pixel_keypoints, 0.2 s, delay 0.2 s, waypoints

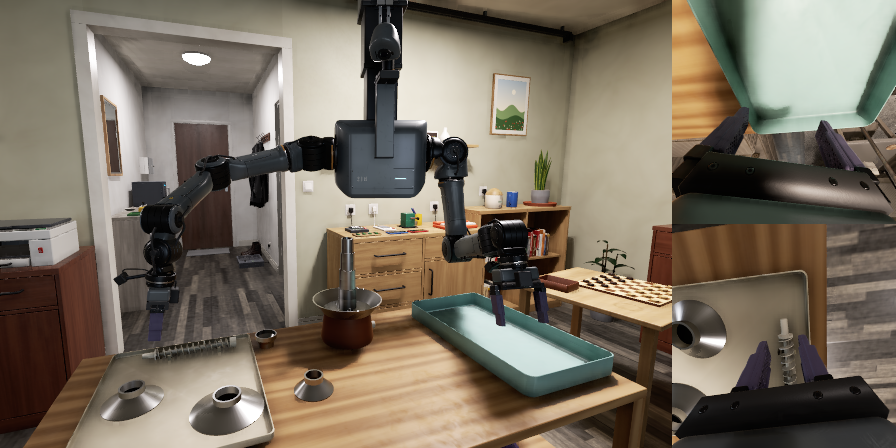R -457 273 883, -14 99 7, -41 -12 90, 40. L 449 230 844, 7 98 -17, 100 -6 4, 94. Base. Camera 473, 0 -99 -14

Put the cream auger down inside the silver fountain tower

R314601493309677495312662497 L676566500706638500660643500 B500500500
